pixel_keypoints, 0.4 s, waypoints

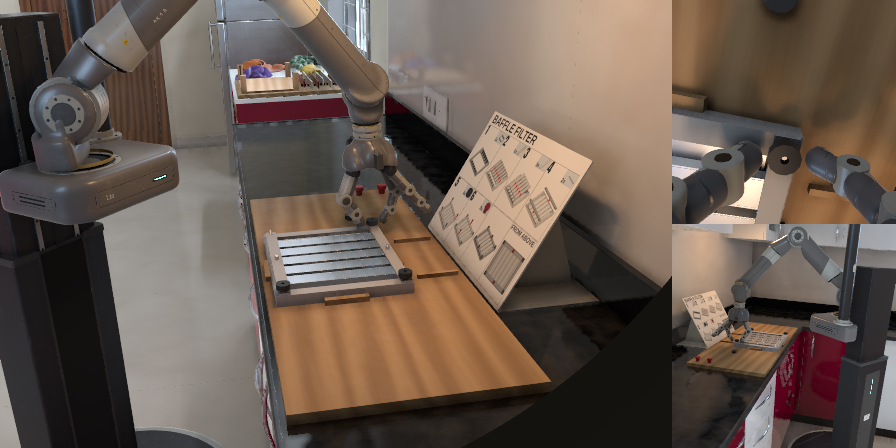R 77 -19 1495, 7 93 37, 94 -18 29, 32, tips 0 -28 176, 30 124 158, 0 27 178, -30 117 164. Base. Camera 586, -3 -93 -36

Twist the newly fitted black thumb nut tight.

R533406499527490497541482503t500505500i500500500m500494500r500507493
